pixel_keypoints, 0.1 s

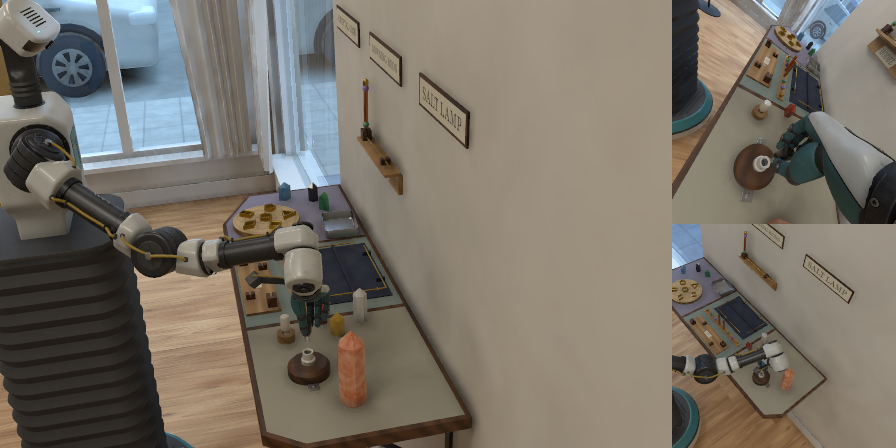R -68 220 1645, 4 90 44, 1 -44 90, 14, tips 15 33 124, 21 62 125, 3 63 125, -13 57 122, -28 59 109. Base. Camera 1049, -4 -89 -44

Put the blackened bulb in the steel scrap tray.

R466576499468650505469641497t502511497i499492498m501496499r500500500l500500500 B500500500
